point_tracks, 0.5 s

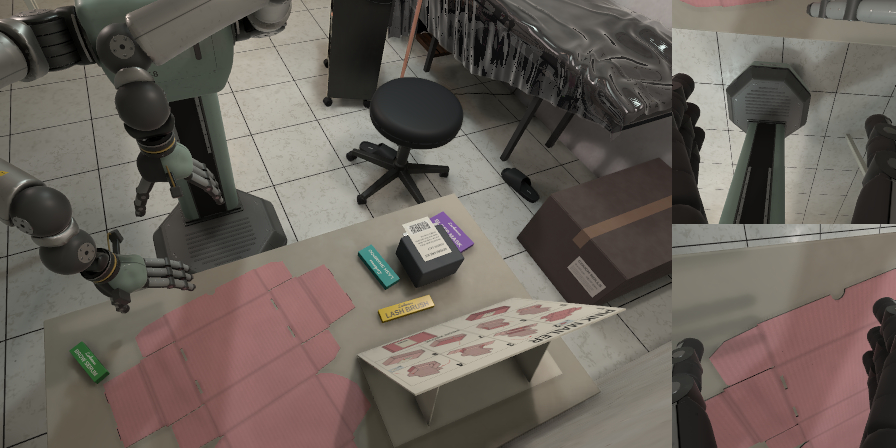R -381 143 860, 21 43 88, 90 -44 1, 126, tips 0 -75 145, 23 74 147, 0 74 147, -23 74 147. L -313 -48 819, -7 58 81, -92 28 -28, 126, tips 0 76 145, 23 -74 147, 0 -74 147, -23 -74 147. Base. Camera 898, 7 -58 -81
0: (115.4, 272.7, 0.755)
1: (122.7, 306.5, 0.860)
2: (185.3, 276.0, 0.861)
3: (0.000, -0.075, 0.145)
4: (0.023, 0.074, 0.147)
5: (0.000, 0.074, 0.147)
6: (-0.023, 0.074, 0.147)
10: (162.1, 156.3, 0.721)
11: (140.0, 208.6, 0.798)
12: (214.9, 189.4, 0.839)
13: (0.000, 0.076, 0.145)
14: (0.023, -0.074, 0.147)
15: (0.000, -0.074, 0.147)
16: (-0.023, -0.074, 0.147)
base: (0.000, 0.000, 0.000)

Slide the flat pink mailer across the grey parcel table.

0: (118.0, 273.6, 0.748)
1: (120.5, 310.5, 0.847)
2: (186.1, 280.1, 0.857)
10: (161.8, 156.2, 0.721)
11: (139.7, 208.6, 0.798)
12: (214.7, 189.3, 0.839)
